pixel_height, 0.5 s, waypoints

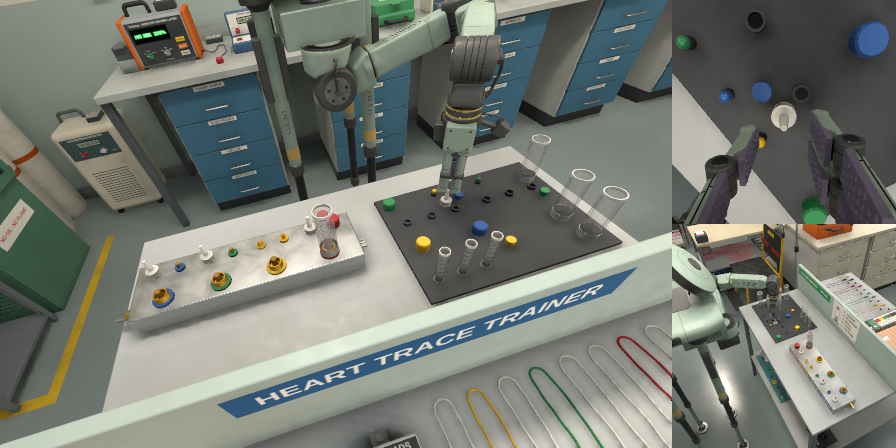R 206 439 542, 0 100 0, -30 0 -95, 39. Base. Camera 521, -8 71 70, 99 11 0

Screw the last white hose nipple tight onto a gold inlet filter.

R446194036500499500500 B500500500
